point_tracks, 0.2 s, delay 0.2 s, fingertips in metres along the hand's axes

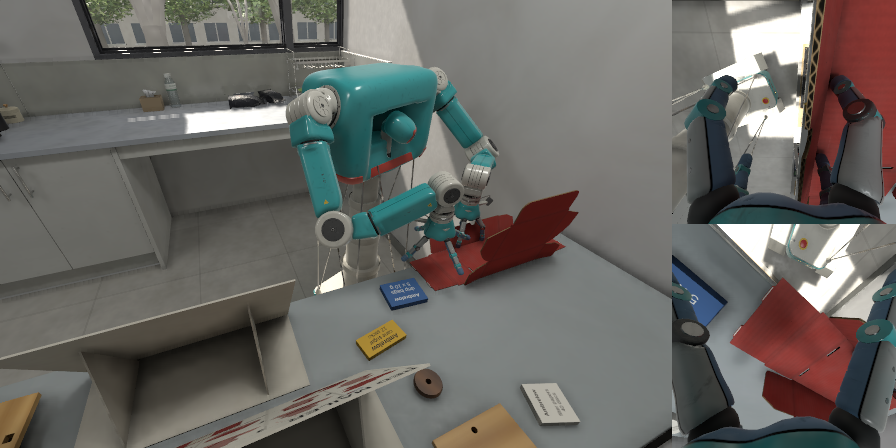R 287 84 872, 9 80 60, 94 -27 22, 126, tips 0 -105 99, 102 0 102, 0 104 100, -104 0 100. L 424 32 1036, 1 82 58, 92 22 -33, 123, tips 0 68 123, 68 0 123, 0 -68 123, -68 0 123. Base. Camera 630, 0 -82 -57
0: (439.7, 218.5, 0.800)
1: (412.5, 259.7, 0.855)
2: (456.4, 244.8, 0.888)
3 thumb: (0.000, -0.105, 0.099)
4 index: (0.102, 0.000, 0.102)
5 middle: (0.000, 0.104, 0.100)
6 ring: (-0.104, 0.000, 0.100)
10: (467.6, 202.1, 0.967)
11: (481.8, 237.1, 1.012)
12: (437.6, 227.6, 1.059)
13 thumb: (0.000, 0.068, 0.123)
14 index: (0.068, 0.000, 0.123)
15 middle: (0.000, -0.068, 0.123)
16 ring: (-0.068, 0.000, 0.123)
base: (0.000, 0.000, 0.000)

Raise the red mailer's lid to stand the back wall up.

0: (439.7, 218.5, 0.800)
1: (412.5, 259.8, 0.856)
2: (456.4, 244.8, 0.888)
3 thumb: (0.000, -0.104, 0.099)
4 index: (0.105, 0.000, 0.099)
5 middle: (0.000, 0.105, 0.099)
6 ring: (-0.105, 0.000, 0.099)
10: (465.3, 199.7, 0.982)
11: (480.1, 234.7, 1.024)
12: (435.8, 224.9, 1.075)
13 thumb: (0.000, 0.070, 0.123)
14 index: (0.070, 0.000, 0.123)
15 middle: (0.000, -0.070, 0.123)
16 ring: (-0.070, 0.000, 0.123)
